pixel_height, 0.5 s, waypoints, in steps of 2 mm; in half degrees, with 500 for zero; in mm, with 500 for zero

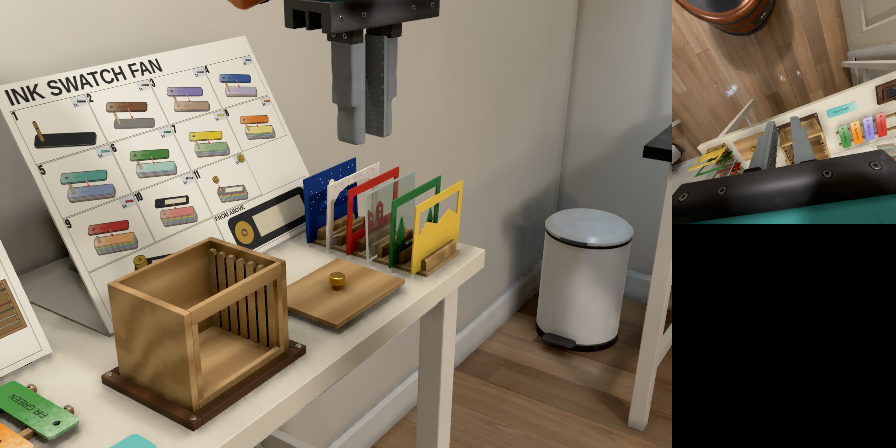R 20 151 561, 0 100 0, -72 0 -70, 18. Camera 1247, 0 38 92, 100 1 0

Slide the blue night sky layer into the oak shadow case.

R348125522500426501500
